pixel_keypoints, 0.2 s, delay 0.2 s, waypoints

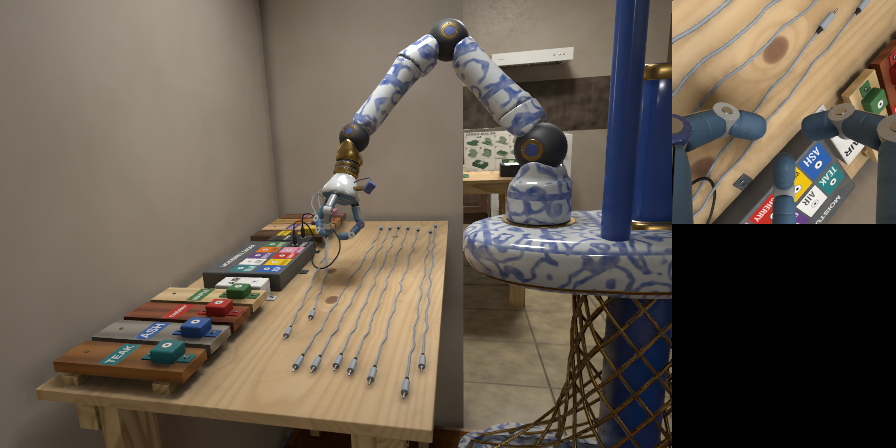R -11 30 1078, -22 95 -23, -95 -26 -18, 30, tips 0 -23 133, 20 11 133, -20 12 133. Base. Camera 395, -6 -97 -23

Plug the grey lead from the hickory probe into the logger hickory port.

R489476432494559425468551421t500500500i500500500m499500500 B500500500
